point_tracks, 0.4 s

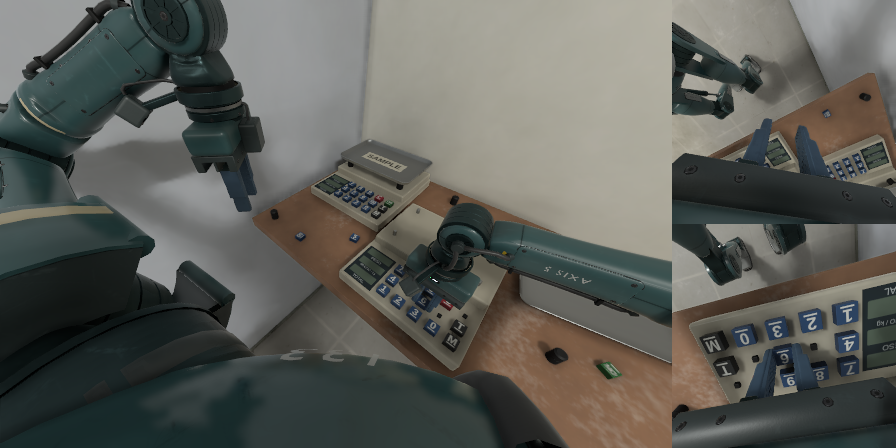R 181 158 463, -1 72 70, -72 -49 50, 22. L -142 -45 354, 0 73 69, -7 -68 73, 32. Base. Camera 494, 0 -72 -70
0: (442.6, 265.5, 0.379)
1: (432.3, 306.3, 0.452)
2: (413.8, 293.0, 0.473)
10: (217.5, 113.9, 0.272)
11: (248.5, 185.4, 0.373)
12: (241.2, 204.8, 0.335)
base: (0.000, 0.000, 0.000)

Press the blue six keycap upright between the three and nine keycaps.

0: (443.2, 264.8, 0.378)
1: (436.5, 308.5, 0.448)
2: (411.1, 290.3, 0.476)
10: (217.6, 114.0, 0.272)
11: (248.6, 185.5, 0.373)
12: (241.3, 204.9, 0.335)
